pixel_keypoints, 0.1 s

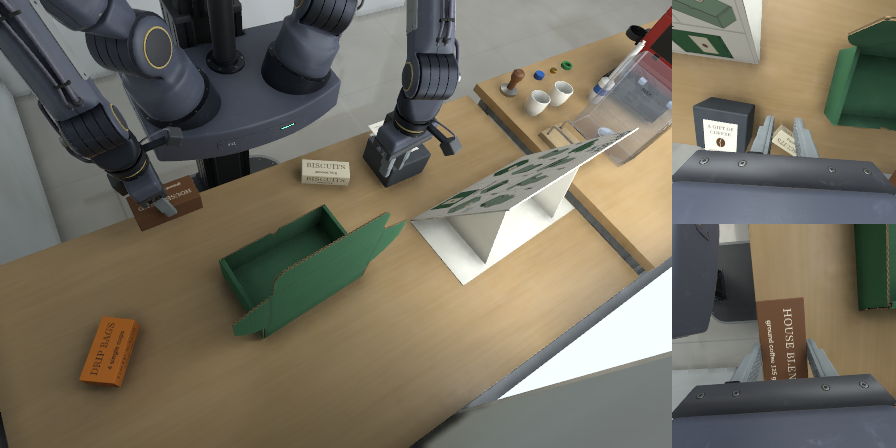R -336 -51 801, 6 39 92, 53 77 -36, 57. L 112 -116 829, -15 50 85, -79 46 -41, 26. Base. Camera 817, 15 -50 -85

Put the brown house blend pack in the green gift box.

R303398472331431475339475472 L572350500546420500563406500 B500500500
